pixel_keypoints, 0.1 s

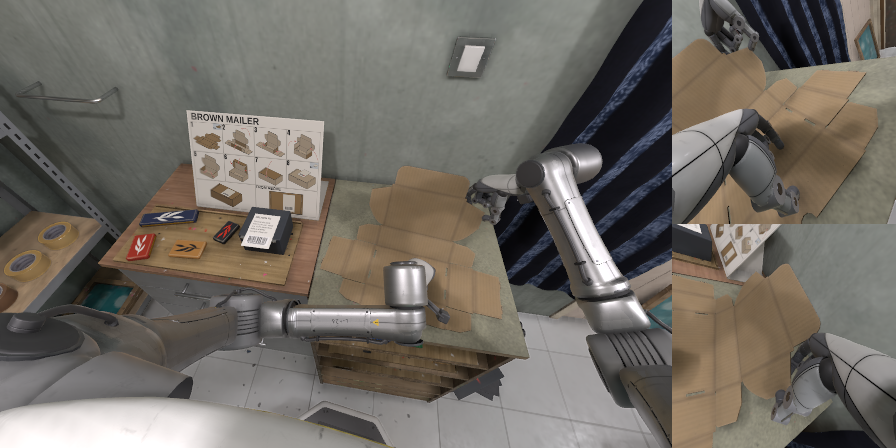R 381 -21 720, 5 72 70, -50 -58 64, 12, tips 17 35 123, 17 80 124, 7 47 74, -11 46 65. L 203 179 706, 0 64 77, -58 62 -52, 39, tips 13 -12 130, 16 -88 131, 6 -47 80, -10 -43 71. Base. Head 15 50. Camera 1540, 0 -64 -77

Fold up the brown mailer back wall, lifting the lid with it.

R653430543649491532631477544t498484499i500514508m500500505r500499505 L586569517569619509579591516t499503501i499501501m500500500r500500500 B500500500
